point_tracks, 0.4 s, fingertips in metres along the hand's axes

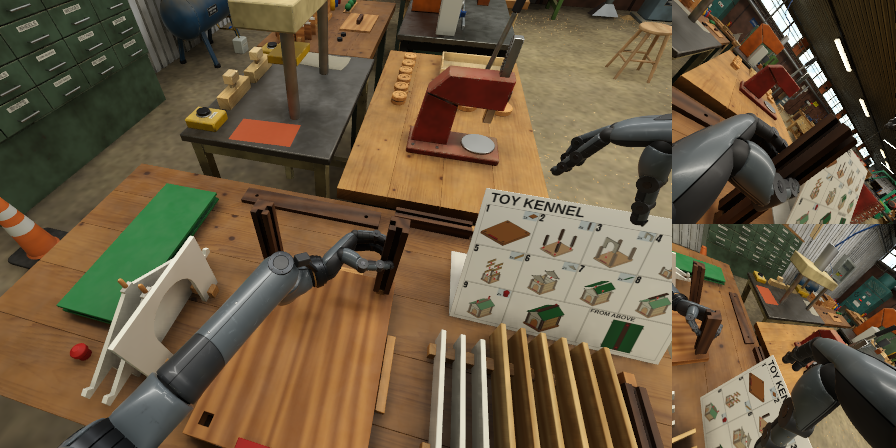R 378 -50 464, 0 67 75, -42 -68 60, 96, tips 17 -13 122, 29 106 123, 6 107 125, -18 107 121. L 106 64 663, 98 18 -10, -20 73 -66, 27, tips 17 -24 123, 25 -68 125, 6 -68 124, -14 -68 121. Base. Head 0 49. Camera 699, 0 -66 -75
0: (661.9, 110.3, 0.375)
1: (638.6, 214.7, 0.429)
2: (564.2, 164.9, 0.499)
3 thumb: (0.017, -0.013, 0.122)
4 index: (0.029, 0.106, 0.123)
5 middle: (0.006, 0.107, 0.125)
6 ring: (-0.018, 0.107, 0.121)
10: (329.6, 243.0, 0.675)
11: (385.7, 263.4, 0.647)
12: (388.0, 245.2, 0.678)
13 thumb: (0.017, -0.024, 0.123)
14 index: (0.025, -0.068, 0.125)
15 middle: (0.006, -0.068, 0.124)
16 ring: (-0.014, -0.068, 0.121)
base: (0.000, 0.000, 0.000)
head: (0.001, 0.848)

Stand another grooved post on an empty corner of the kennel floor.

0: (662.7, 110.5, 0.374)
1: (639.2, 214.8, 0.429)
2: (564.7, 165.0, 0.499)
4 index: (0.029, 0.106, 0.124)
10: (326.4, 249.5, 0.684)
11: (382.3, 265.8, 0.658)
12: (384.0, 253.0, 0.678)
13 thumb: (0.022, -0.064, 0.106)
14 index: (0.023, -0.043, 0.115)
15 middle: (0.006, -0.054, 0.118)
16 ring: (-0.014, -0.060, 0.118)
